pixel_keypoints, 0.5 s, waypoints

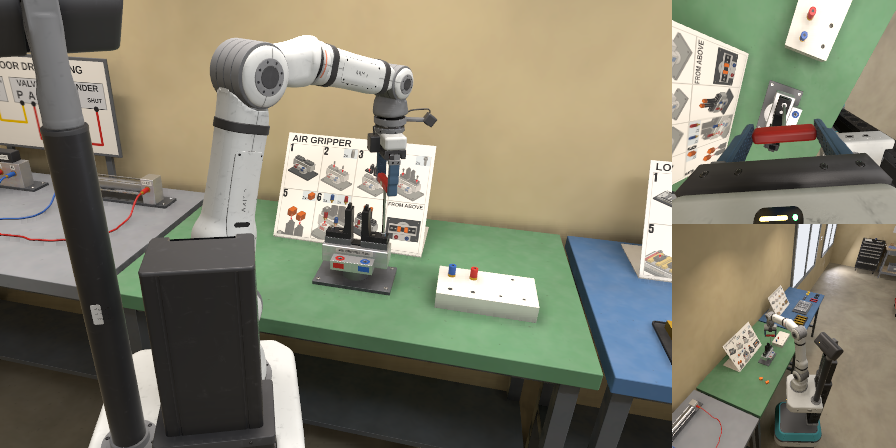R 114 -92 1173, -1 90 43, 17 42 -89, 84. Base. Camera 678, 2 -90 -43

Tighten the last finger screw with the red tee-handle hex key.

R552361500555428494542448506
